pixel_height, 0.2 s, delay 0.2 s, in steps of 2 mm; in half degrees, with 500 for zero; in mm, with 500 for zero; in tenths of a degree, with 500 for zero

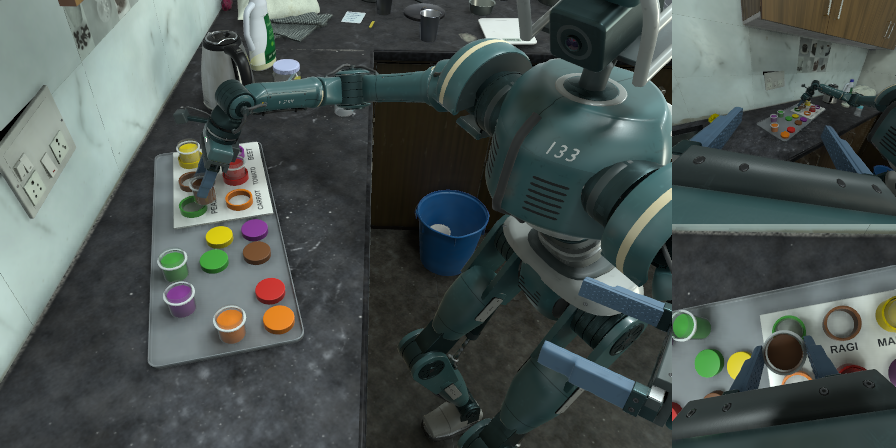R -295 707 919, -44 89 -13, -27 0 96, 54. L 224 412 318, -79 7 61, 61 16 78, 110. Base. Camera 1652, -1 67 74, 100 1 0

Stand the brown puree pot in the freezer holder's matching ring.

R197158475500503501498 L575320620 B500500500
